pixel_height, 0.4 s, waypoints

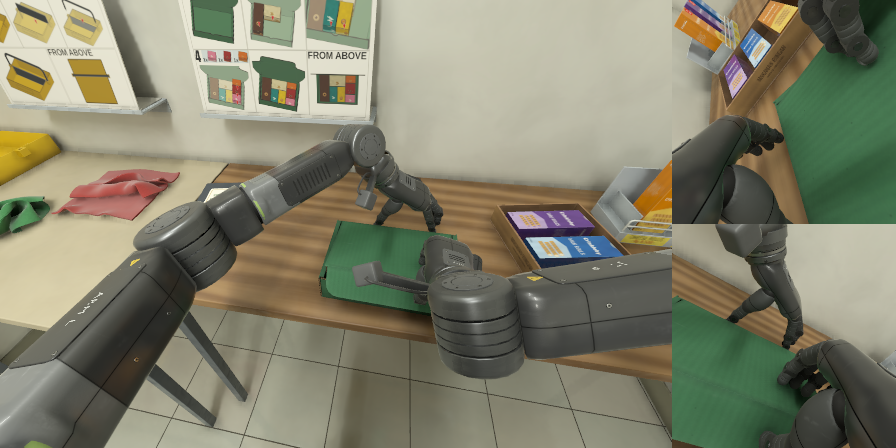R 132 388 287, -2 95 32, 36 -29 89, 52, tips 15 14 124, 21 79 125, 4 84 125, -12 81 121, -27 81 110. L 137 424 453, 2 98 17, -99 0 12, 96, tips 16 13 123, 21 -106 124, 4 -106 125, -13 -107 122, -28 -105 102. Base. Head 11 34. Camera 476, -2 67 74, 100 3 0

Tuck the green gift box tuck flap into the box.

R422280084492500504477t501509499i500496500m500497500r500500500l500496500 L404225053t500500500i500500500m500500500r500500500l500500500 B500500500
